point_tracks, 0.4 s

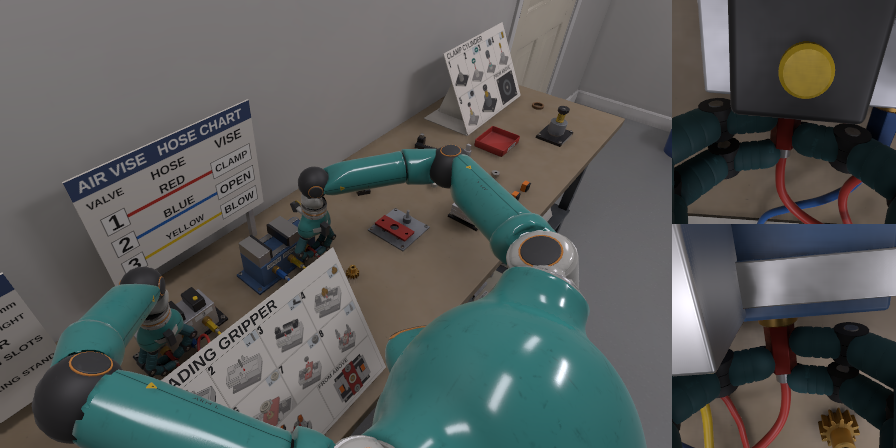R -56 77 1169, -3 72 69, 70 -48 53, 6, tips 0 -13 129, 12 11 130, -12 9 130. L -337 284 943, -1 74 67, 65 -50 57, 6, tips 0 13 129, 12 -11 131, -12 -9 131. Base. Camera 884, -1 -74 -67
0: (313.2, 219.2, 1.086)
1: (309.6, 255.7, 1.163)
2: (316.9, 250.5, 1.176)
3: (0.000, -0.013, 0.129)
4: (0.012, 0.011, 0.130)
5: (-0.012, 0.009, 0.130)
10: (158.0, 325.4, 0.863)
11: (177.9, 355.6, 0.951)
12: (167.3, 364.0, 0.936)
13: (0.000, 0.013, 0.129)
14: (0.012, -0.011, 0.131)
15: (-0.012, -0.009, 0.131)
base: (0.000, 0.000, 0.000)

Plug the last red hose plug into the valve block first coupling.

0: (314.1, 219.9, 1.086)
1: (311.3, 255.7, 1.164)
2: (317.0, 251.7, 1.175)
3: (0.000, -0.008, 0.126)
4: (0.012, 0.008, 0.128)
5: (-0.012, 0.008, 0.128)
10: (158.5, 326.1, 0.862)
11: (177.8, 356.6, 0.949)
12: (168.3, 364.1, 0.936)
